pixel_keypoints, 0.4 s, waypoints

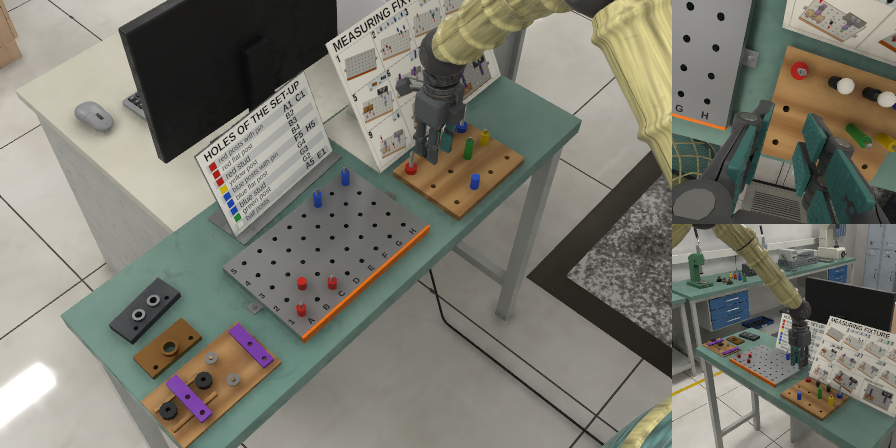R 190 -153 1470, 2 61 79, 70 -58 43, 30. Camera 1212, -3 -61 -79

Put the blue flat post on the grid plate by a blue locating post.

R649334515633410514648390514
